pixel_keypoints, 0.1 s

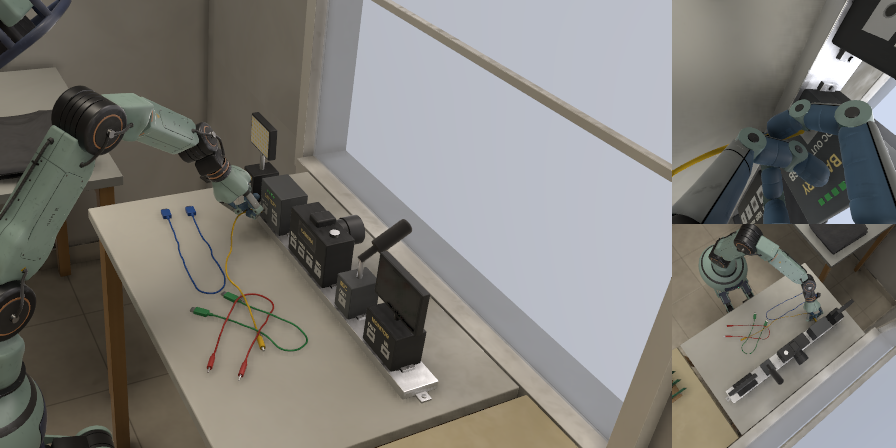R -194 -24 1965, 45 62 64, 82 -57 -3, 20, tips 0 28 99, 8 -10 120, -11 -8 121. Base. Camera 1071, 10 -85 -53

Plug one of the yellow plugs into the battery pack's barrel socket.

R390435500408493499419483500t500500502i497503500m503502500
